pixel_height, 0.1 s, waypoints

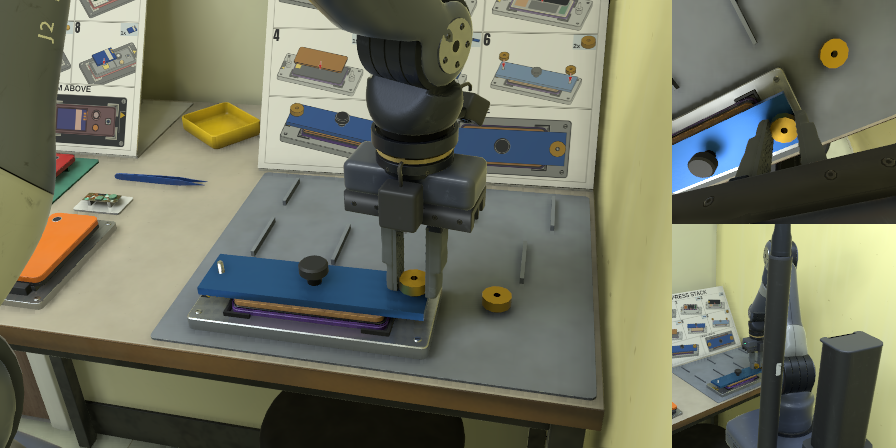R 49 406 556, 0 100 0, 92 0 -40, 25. Base. Camera 458, -3 53 85, 100 6 0

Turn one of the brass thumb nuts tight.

R414277052500498500511 B500500500
